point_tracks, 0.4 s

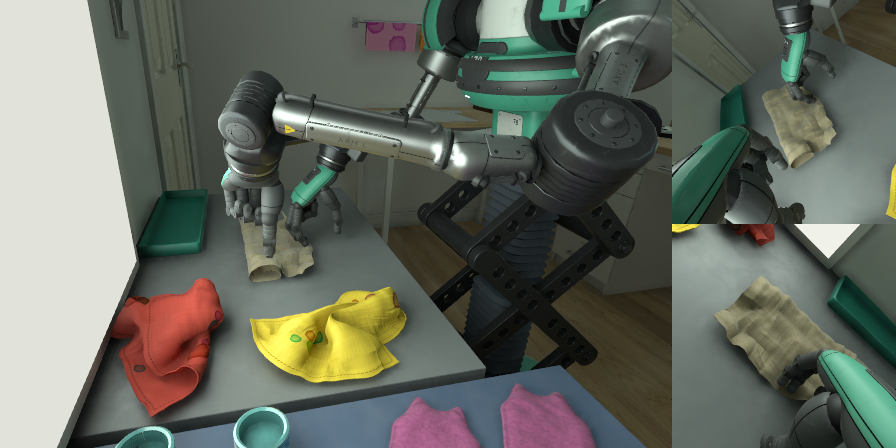R -32 19 827, 21 87 45, -94 30 -16, 54, tips 15 12 124, 23 82 125, 6 81 125, -10 40 66, -22 39 60. L -98 22 591, -2 92 39, 24 38 -89, 25, tips 15 -19 124, 15 -74 125, 6 -43 74, -10 -40 66, -21 -39 59. Base. Camera 1089, 2 -92 -39
0: (304.9, 177.8, 0.774)
1: (336.4, 226.9, 0.833)
2: (301.5, 238.1, 0.822)
3: (0.015, 0.012, 0.124)
4: (0.023, 0.082, 0.125)
5: (0.006, 0.081, 0.125)
6: (-0.010, 0.040, 0.066)
7: (-0.022, 0.039, 0.060)
10: (262.3, 156.4, 0.544)
11: (268.2, 245.0, 0.571)
12: (265.3, 232.0, 0.611)
13: (0.015, -0.019, 0.124)
14: (0.015, -0.074, 0.125)
15: (0.006, -0.043, 0.074)
16: (-0.010, -0.040, 0.066)
17: (-0.021, -0.039, 0.059)
base: (0.000, 0.000, 0.000)

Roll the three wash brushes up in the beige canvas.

0: (310.4, 178.3, 0.777)
1: (341.4, 227.0, 0.837)
2: (307.0, 238.3, 0.825)
6: (-0.010, 0.040, 0.065)
7: (-0.021, 0.039, 0.059)
